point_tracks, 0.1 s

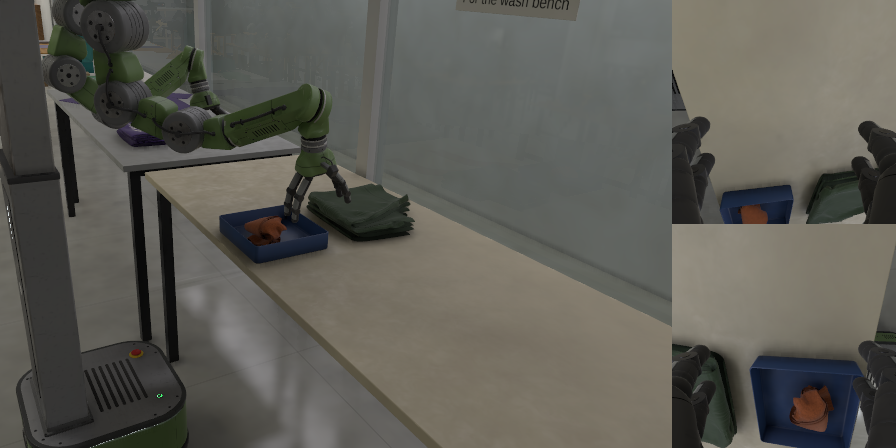R -43 -47 1398, 4 85 53, -84 32 -44, 126, tips 18 -74 147, 18 74 146, -18 73 146, -18 -74 146. L -407 -292 1932, 22 94 25, 80 -33 50, 126, tips 18 74 146, 18 -74 146, -18 -74 146, -18 74 146. Base. Camera 1459, 6 -92 -38
0: (314.2, 158.4, 1.334)
1: (342.3, 194.7, 1.430)
2: (290.7, 212.9, 1.365)
3: (0.018, -0.074, 0.147)
4: (0.018, 0.074, 0.146)
5: (-0.018, 0.073, 0.146)
6: (-0.018, -0.074, 0.146)
10: (202.8, 99.7, 1.901)
11: (232.5, 130.1, 1.968)
12: (192.7, 141.1, 1.895)
13: (0.018, 0.074, 0.146)
14: (0.018, -0.074, 0.146)
15: (-0.018, -0.074, 0.146)
16: (-0.018, 0.074, 0.146)
base: (0.000, 0.000, 0.000)

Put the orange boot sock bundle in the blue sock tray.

done
